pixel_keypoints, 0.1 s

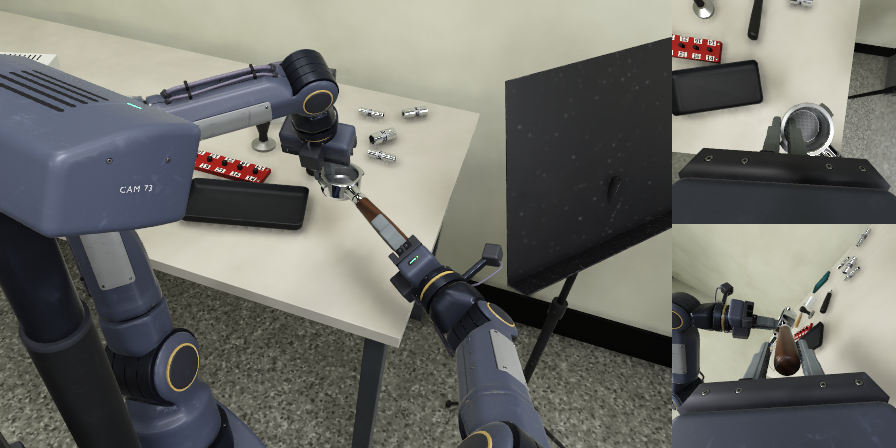R 79 11 866, -48 -59 65, 46 46 76, 40. L -20 -86 963, 8 47 88, 95 23 -21, 9. Base. Camera 761, 4 -75 -66

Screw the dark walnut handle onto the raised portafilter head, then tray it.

R596587499536507503562513496 L480357499493424500482420498 B500500500
